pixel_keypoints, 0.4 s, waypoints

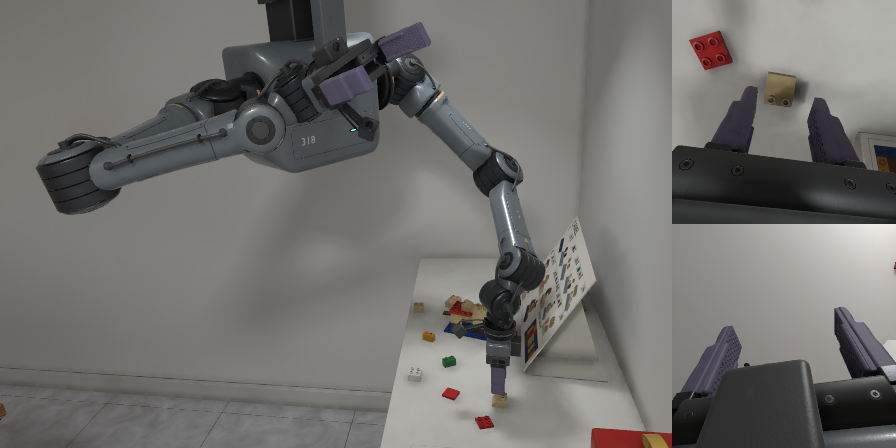R 62 -190 629, 53 1 -85, -67 61 -42, 94. L 370 356 1245, 9 94 34, 33 -35 88, 50. Base. Camera 848, -10 -94 -34

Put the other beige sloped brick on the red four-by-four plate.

R497285501 L661675501663729501661758501 B500500500
